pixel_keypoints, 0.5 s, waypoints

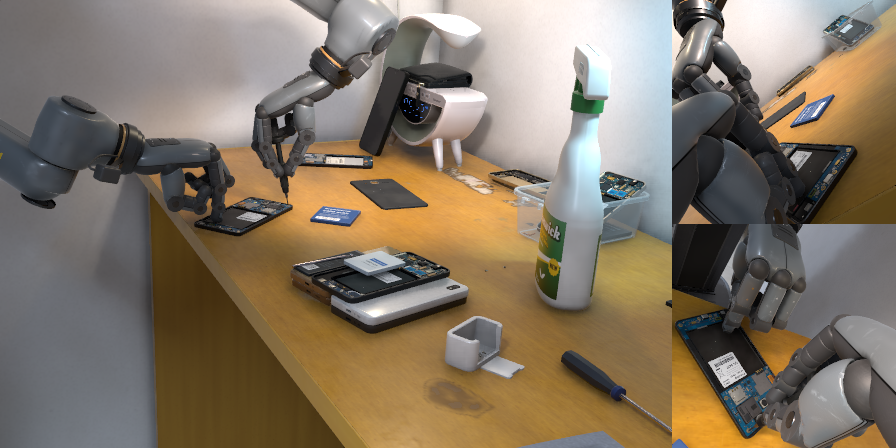R -72 -80 1195, -3 94 33, -100 -4 2, 0, tips 19 40 122, 24 54 124, 6 55 124, -14 43 56. L -156 -17 1146, 39 77 50, -79 56 -24, 0, tips 23 -44 81, 23 -40 120, 6 -44 75, -13 -40 67. Base. Camera 377, 4 -95 -32

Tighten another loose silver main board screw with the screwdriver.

R451287503455418497445413509t501521490i499490496m500485492r500500500 L340377503376492503389480503t500500499i500503499m500500501r500500500 B500500500
